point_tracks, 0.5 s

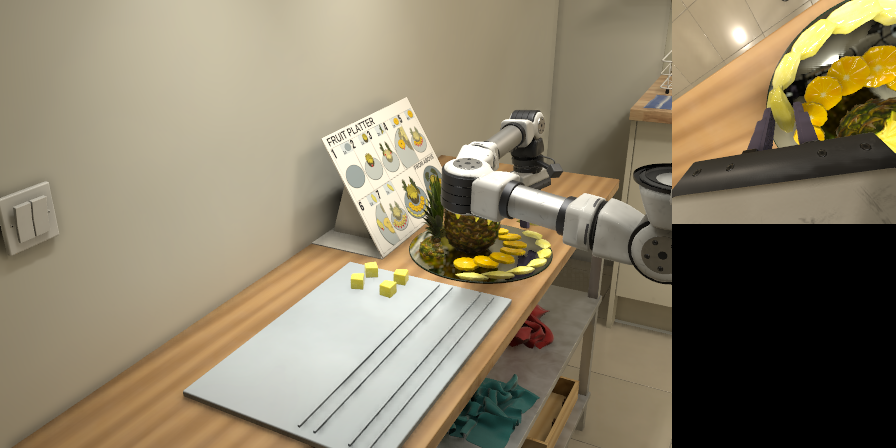R 446 -8 1676, 11 94 31, -74 29 -61, 27. Base. Camera 718, -4 -92 -39
0: (526.9, 169.1, 1.639)
1: (534.5, 216.5, 1.690)
2: (522.6, 222.3, 1.662)
base: (0.000, 0.000, 0.000)

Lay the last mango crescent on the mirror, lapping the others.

0: (513.3, 173.6, 1.700)
1: (520.8, 219.5, 1.751)
2: (509.2, 224.8, 1.724)
